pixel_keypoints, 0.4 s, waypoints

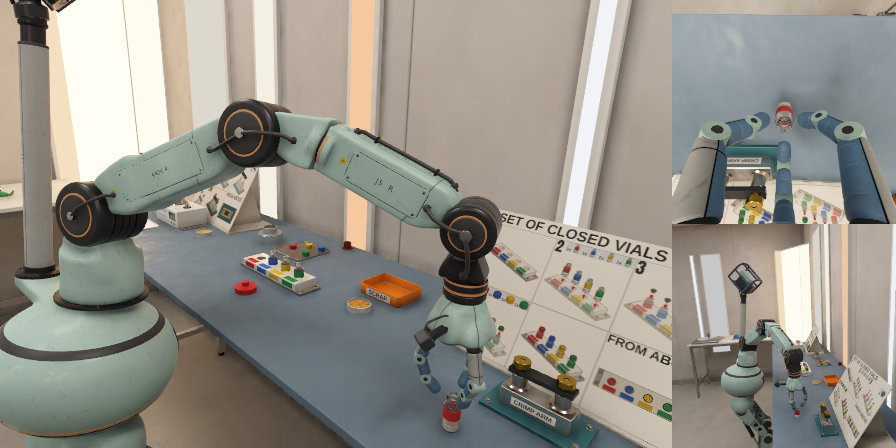R 178 245 662, -2 96 28, -22 -28 93, 37, tips 0 -27 147, 23 13 147, -23 13 147. Base. Camera 491, 2 -96 -28

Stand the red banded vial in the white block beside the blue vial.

R622661513623783516607749509i500500500m500500500
